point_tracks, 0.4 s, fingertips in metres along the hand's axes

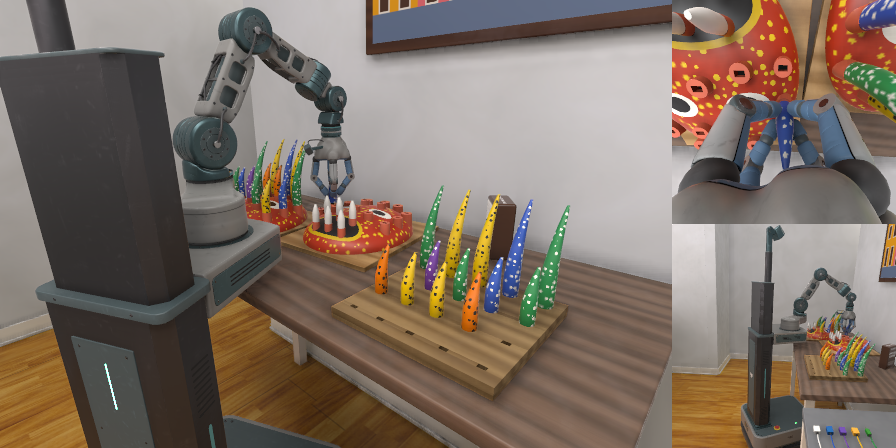R -9 -101 1204, 3 94 33, -8 -33 94, 18, tips 0 -18 157, 19 0 157, 0 20 158, -19 0 157. Base. Camera 1203, -3 -95 -32
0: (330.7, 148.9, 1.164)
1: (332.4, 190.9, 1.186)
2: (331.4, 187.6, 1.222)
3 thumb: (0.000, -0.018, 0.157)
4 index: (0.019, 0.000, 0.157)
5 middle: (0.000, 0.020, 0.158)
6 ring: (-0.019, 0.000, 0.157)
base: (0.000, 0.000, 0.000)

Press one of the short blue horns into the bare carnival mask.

0: (331.0, 153.5, 1.168)
1: (332.5, 194.5, 1.198)
2: (331.9, 192.5, 1.219)
3 thumb: (0.000, -0.002, 0.150)
4 index: (-0.006, 0.001, 0.142)
5 middle: (0.002, -0.005, 0.144)
6 ring: (0.003, 0.001, 0.144)
